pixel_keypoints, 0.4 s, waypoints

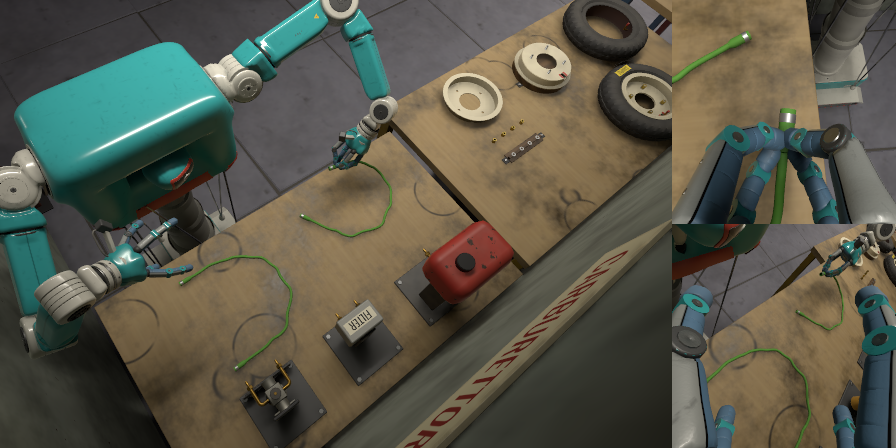R -366 47 887, 43 -36 83, 77 63 -12, 126, tips 0 -73 123, 72 0 123, 0 72 123, -72 0 123. L 7 -181 1263, -58 62 53, -81 -47 -35, 6, tips 0 7 120, 7 0 119, 0 -13 123, -13 0 123. Base. Camera 1164, 9 -42 -90

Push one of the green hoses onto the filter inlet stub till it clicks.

R279570500 L516373490494423486499424485t500500501i499500500m500509496r509500496
